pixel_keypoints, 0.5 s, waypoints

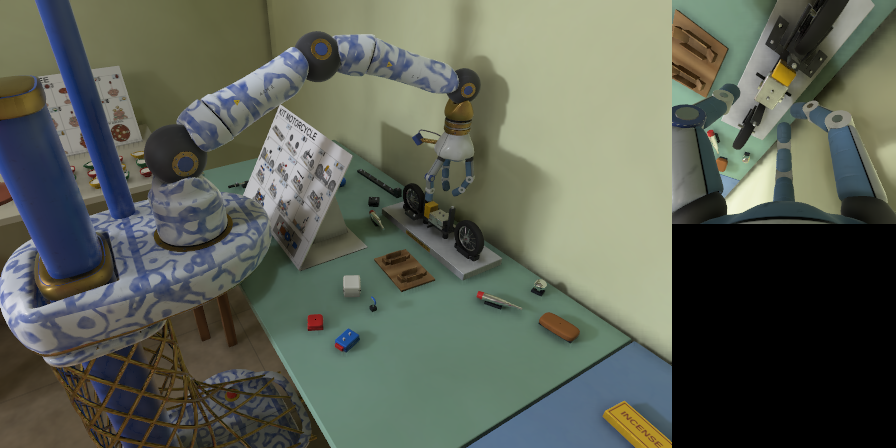R 278 -86 1107, 0 85 52, 84 -28 45, 48, tips 0 -62 147, 15 8 146, -15 9 146. Base. Camera 674, -3 -84 -54

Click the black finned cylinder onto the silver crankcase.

R577357568566431556579414573t500499500i500500500m500499500 B500500500
